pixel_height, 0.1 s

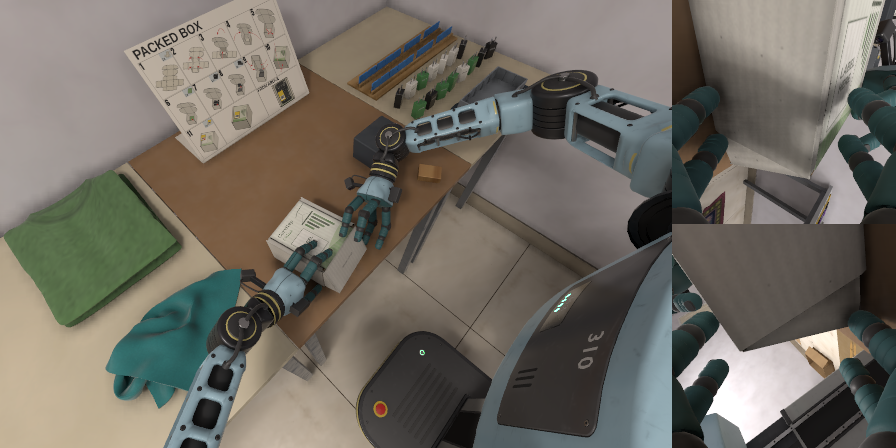R 44 588 309, -33 44 -84, 52 82 23, 82, tips 19 -49 131, 19 49 131, -19 49 131, -19 -49 131. L -59 590 240, 48 53 70, 26 -85 46, 82, tips 19 49 131, 19 -49 131, -19 -49 131, -19 48 132. Base. Camera 654, -2 86 51, 100 2 0

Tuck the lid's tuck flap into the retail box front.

R361239064t500500500i500500501m500500499r500500500 L315264056502500503499t500499500i500501500m500500499r500500500 B500500500
